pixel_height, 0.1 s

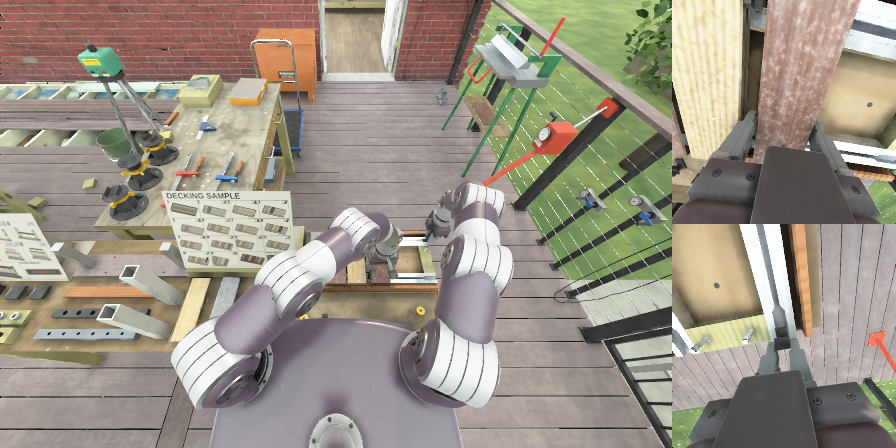R 382 831 518, 0 100 1, 0 -1 100, 19. L 163 849 395, 0 100 0, 100 0 1, 75. Base. Head 0 55. Camera 899, 0 82 57, 100 0 0

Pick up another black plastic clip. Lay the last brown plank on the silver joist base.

R430236069500500500481 L378266052500500500508 B500500500 E500500
